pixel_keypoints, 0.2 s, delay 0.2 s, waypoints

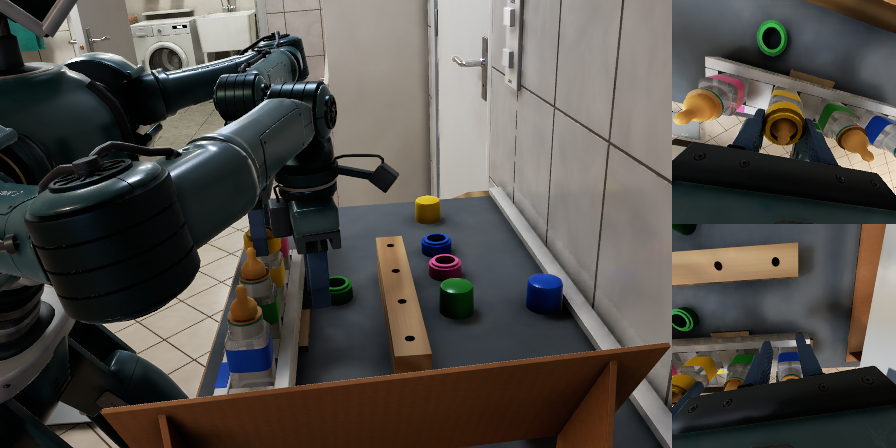R -21 75 714, 8 92 39, 17 37 -91, 33. L -108 22 900, 9 92 38, 4 38 -93, 53. Base. Camera 509, -8 -92 -39

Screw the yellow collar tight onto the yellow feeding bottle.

R472451500 L416407501414537509439510496 B500500500
